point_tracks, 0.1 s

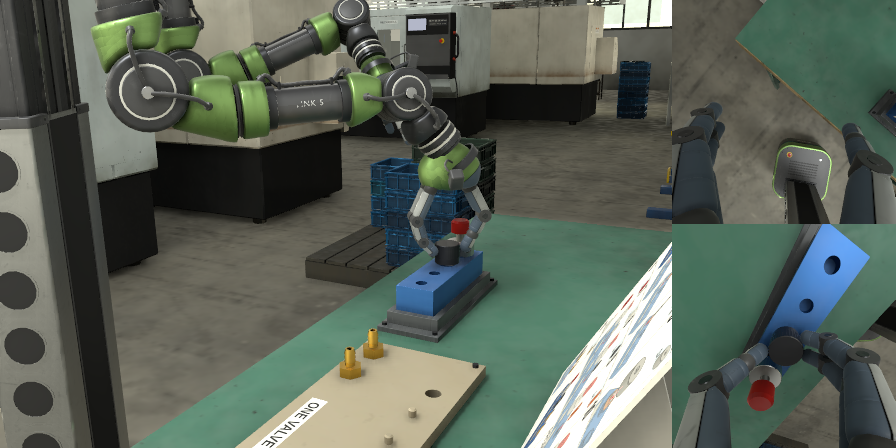R 170 29 1030, 4 96 26, -100 5 -5, 36, tips 0 -27 145, 12 26 146, -12 26 146. L 127 -184 1343, 40 86 31, 9 30 -95, 126, tips 0 75 145, 12 -74 147, -12 -74 147. Base. Camera 397, -3 -96 -26
0: (448.1, 164.1, 0.998)
1: (465.7, 241.5, 1.031)
2: (429.2, 243.5, 1.028)
3: (0.000, -0.027, 0.145)
4: (0.012, 0.026, 0.146)
5: (-0.012, 0.026, 0.146)
10: (376.6, 72.9, 1.306)
11: (406.8, 136.3, 1.273)
12: (393.3, 123.7, 1.412)
13: (0.000, 0.075, 0.145)
14: (0.012, -0.074, 0.147)
15: (-0.012, -0.074, 0.147)
base: (0.000, 0.000, 0.000)

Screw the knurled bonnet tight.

0: (448.3, 164.0, 0.998)
1: (466.1, 241.6, 1.031)
2: (428.8, 243.5, 1.028)
3: (0.000, -0.028, 0.145)
4: (0.012, 0.027, 0.146)
5: (-0.012, 0.025, 0.146)
10: (376.4, 72.8, 1.306)
11: (406.6, 136.2, 1.274)
12: (393.1, 123.6, 1.412)
